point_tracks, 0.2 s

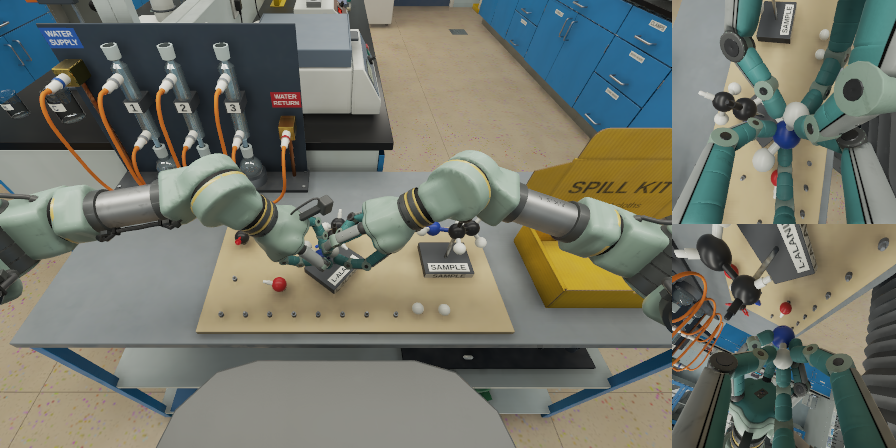R -1 46 553, -73 41 54, -6 76 -65, 17, tips 0 -18 146, 14 8 146, -14 7 146. L -32 58 584, 51 43 75, 57 48 -67, 25, tips 0 24 146, 17 -8 144, -17 -8 145. Base. Head 0 48. Camera 1386, 0 -66 -75
0: (391.0, 220.6, 0.489)
1: (334.8, 240.8, 0.565)
2: (333.6, 257.8, 0.541)
3: (0.000, -0.018, 0.146)
4: (0.014, 0.008, 0.146)
5: (-0.014, 0.007, 0.146)
10: (275.4, 227.5, 0.494)
11: (324.3, 261.3, 0.569)
12: (311.3, 247.9, 0.599)
13: (0.000, 0.024, 0.146)
14: (0.017, -0.008, 0.144)
15: (-0.017, -0.008, 0.145)
base: (0.000, 0.000, 0.000)
head: (0.001, 0.839)

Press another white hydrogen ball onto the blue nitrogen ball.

0: (387.5, 222.9, 0.494)
1: (332.2, 246.0, 0.566)
2: (331.4, 255.9, 0.552)
3: (0.000, 0.002, 0.135)
4: (-0.010, -0.007, 0.128)
5: (0.012, -0.007, 0.128)
10: (275.4, 227.4, 0.494)
11: (322.2, 258.9, 0.573)
12: (313.5, 249.9, 0.594)
13: (0.000, -0.002, 0.133)
14: (-0.012, 0.009, 0.122)
15: (0.013, 0.011, 0.120)
